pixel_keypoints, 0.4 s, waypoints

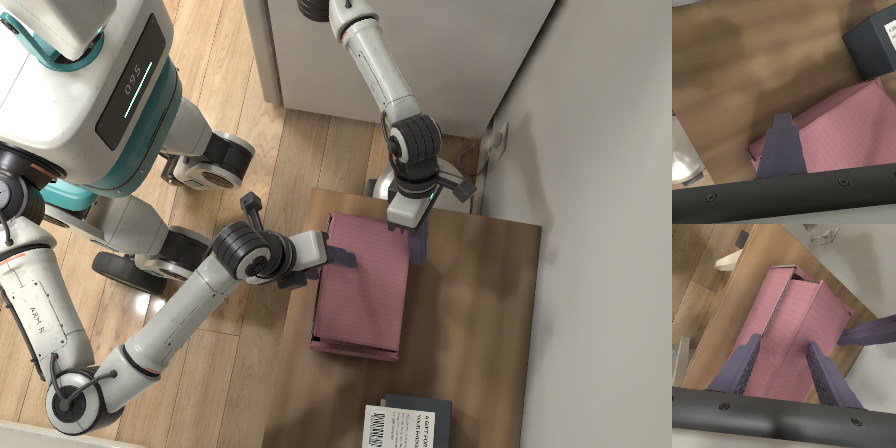R -8 71 1164, 46 14 88, 86 -30 -40, 62. L 142 54 1209, 10 69 72, -45 67 -59, 0. Base. Camera 1262, 1 -26 -97

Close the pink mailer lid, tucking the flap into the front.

R459557521469575519509556526 L580472501 B500500500
